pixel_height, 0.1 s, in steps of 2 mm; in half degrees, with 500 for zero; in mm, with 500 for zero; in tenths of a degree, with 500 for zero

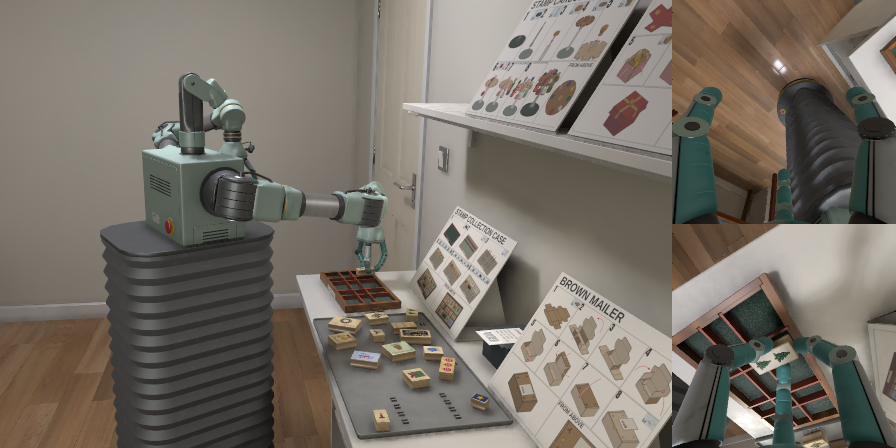R 122 630 1878, 0 100 -1, 71 -1 -71, 27, tips 0 -23 147, 18 10 146, -19 10 146. L -336 393 2015, 0 100 0, 100 0 -8, 142, tips 0 82 147, 71 -41 147, -71 -41 147. Base. Camera 1507, 0 25 97, 100 -2 0

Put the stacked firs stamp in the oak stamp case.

R369268437501500500485t500505498i499499500m504496498 L233184557 B500500500
